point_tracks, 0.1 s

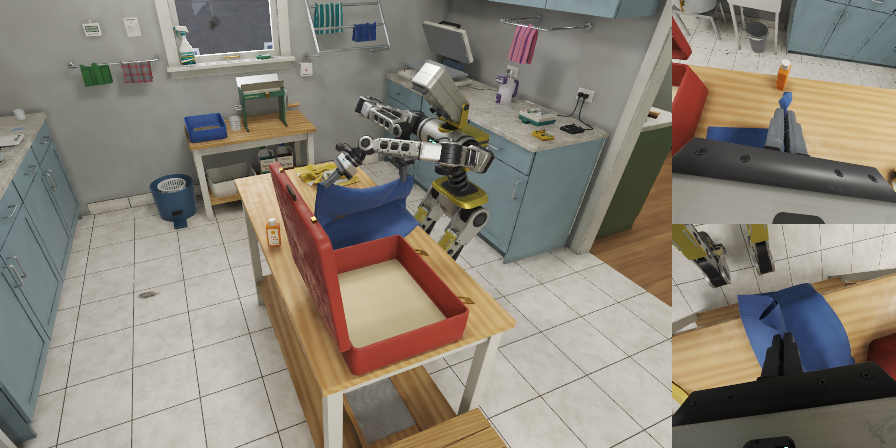R 286 -192 1740, 8 92 39, 37 34 -87, 4. L -35 -150 1535, -72 66 19, -26 -51 82, 4. Base. Camera 1818, -1 -83 -56
0: (401.6, 150.3, 1.694)
1: (400.6, 177.4, 1.750)
2: (403.5, 178.7, 1.730)
10: (349.2, 160.9, 1.512)
11: (325.1, 181.6, 1.545)
12: (326.6, 184.3, 1.525)
base: (0.000, 0.000, 0.000)

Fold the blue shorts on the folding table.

0: (402.8, 154.6, 1.690)
1: (402.1, 181.8, 1.745)
2: (404.5, 183.0, 1.728)
10: (350.9, 168.8, 1.509)
11: (327.3, 190.2, 1.540)
12: (329.3, 193.3, 1.519)
